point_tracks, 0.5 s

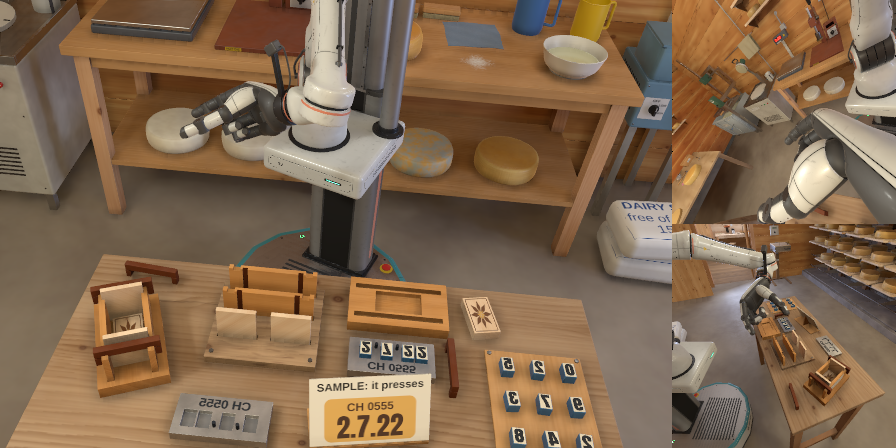R -271 -200 1235, -94 33 10, -5 -41 91, 80, tips 22 -4 177, 22 133 178, 9 62 106, -14 57 94, -31 55 85. Base. Camera 1074, 6 -75 -66
0: (252.4, 97.7, 1.224)
1: (190.9, 126.7, 1.190)
2: (198.4, 112.9, 1.281)
3: (0.022, -0.004, 0.177)
4: (0.022, 0.133, 0.178)
5: (0.009, 0.062, 0.106)
6: (-0.014, 0.057, 0.094)
7: (-0.031, 0.055, 0.085)
base: (0.000, 0.000, 0.000)

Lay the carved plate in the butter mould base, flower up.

0: (266.3, 91.0, 1.235)
1: (224.7, 140.0, 1.216)
2: (213.6, 122.2, 1.267)
3: (0.022, 0.016, 0.177)
4: (0.022, 0.117, 0.178)
5: (0.009, 0.061, 0.106)
7: (-0.030, 0.055, 0.085)
